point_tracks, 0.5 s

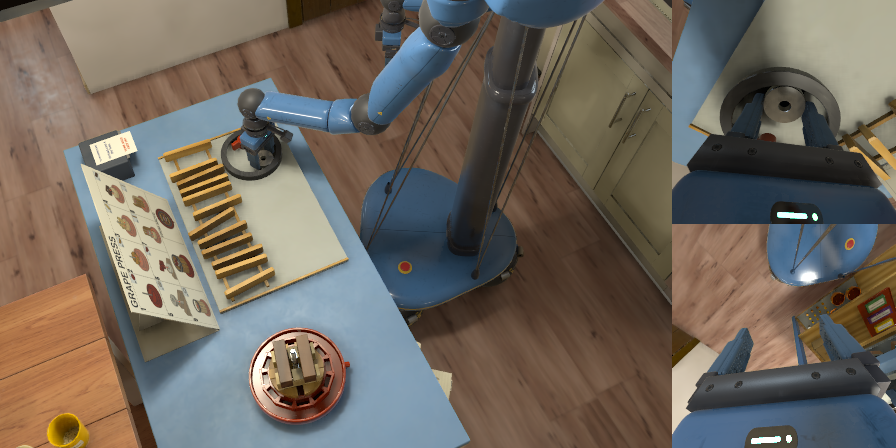R 156 -481 1984, 2 51 86, -7 86 -51, 94. L -206 -188 1909, 1 51 86, -55 72 -42, 55. Base. Camera 2355, -2 -51 -86
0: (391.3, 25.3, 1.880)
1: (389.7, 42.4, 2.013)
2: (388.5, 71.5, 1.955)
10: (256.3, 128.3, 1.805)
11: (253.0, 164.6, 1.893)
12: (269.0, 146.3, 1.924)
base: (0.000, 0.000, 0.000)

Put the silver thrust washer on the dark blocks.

0: (391.5, 25.3, 1.880)
1: (389.9, 42.4, 2.012)
2: (388.7, 71.4, 1.955)
10: (256.6, 122.0, 1.688)
11: (253.4, 159.8, 1.777)
12: (266.6, 142.1, 1.806)
